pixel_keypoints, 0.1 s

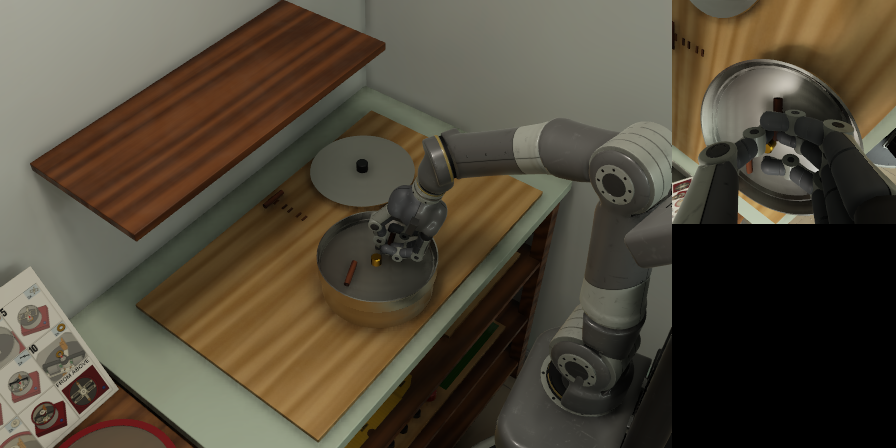R 119 45 1627, -28 59 76, 92 40 2, 3, tips 0 -26 179, 30 -17 152, 0 1 171, -30 -17 151. Base. Camera 1321, -4 -69 -73

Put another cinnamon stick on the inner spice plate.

R578484504554534504562539504t500506499i500500500m500491495r500500500 B500500500
